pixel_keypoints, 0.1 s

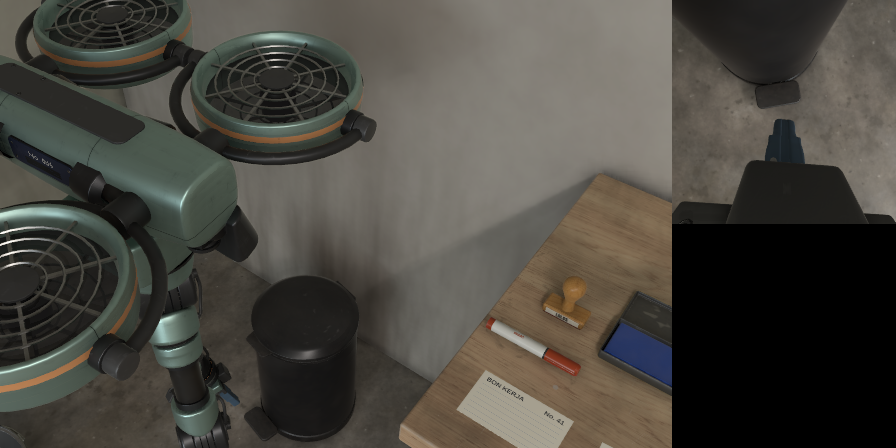R -238 410 1742, 34 56 76, 41 64 -65, 0. Camera 1720, 1 -71 -70

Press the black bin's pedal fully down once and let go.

R375737508
